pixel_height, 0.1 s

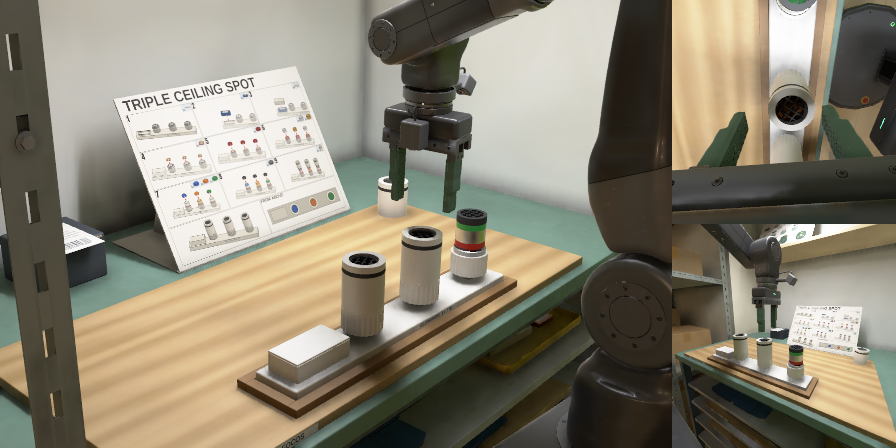R 125 380 1098, 0 100 0, 82 0 -57, 70. Base. Camera 574, 1 36 93, 100 -1 0

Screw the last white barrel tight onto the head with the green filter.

R419174212500482500500 B500500500
